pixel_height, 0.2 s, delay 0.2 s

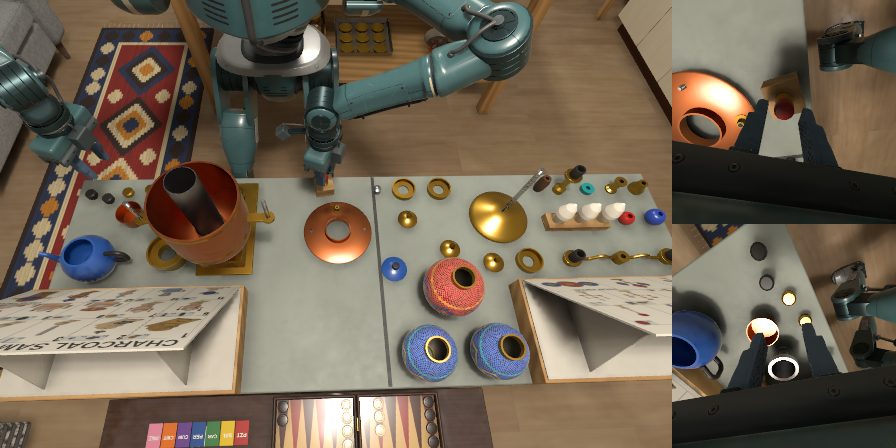R -488 627 436, 1 100 1, 23 -1 97, 38. L -11 703 472, 1 100 -1, 35 1 94, 34. Base. Camera 770, 2 90 44, 100 -2 0

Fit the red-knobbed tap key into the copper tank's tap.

R095163144 L323176052500500500466 B500500500
